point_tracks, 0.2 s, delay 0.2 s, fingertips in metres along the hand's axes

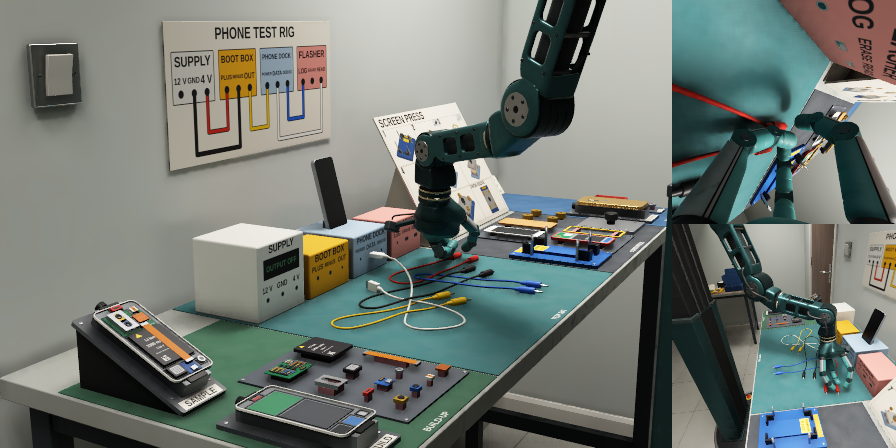R 231 49 1756, 34 55 76, 43 -81 40, 19, tips 0 7 139, 20 12 153, -20 12 153. Base. Camera 454, -1 -98 -22
0: (436.7, 213.8, 1.664)
1: (448.4, 256.1, 1.748)
2: (455.9, 239.5, 1.764)
3 thumb: (0.000, 0.007, 0.139)
4 index: (0.020, 0.012, 0.153)
5 middle: (-0.020, 0.012, 0.153)
base: (0.000, 0.000, 0.000)

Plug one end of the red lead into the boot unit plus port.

0: (437.3, 221.1, 1.667)
1: (448.8, 262.9, 1.751)
2: (456.2, 246.6, 1.767)
3 thumb: (0.000, 0.007, 0.135)
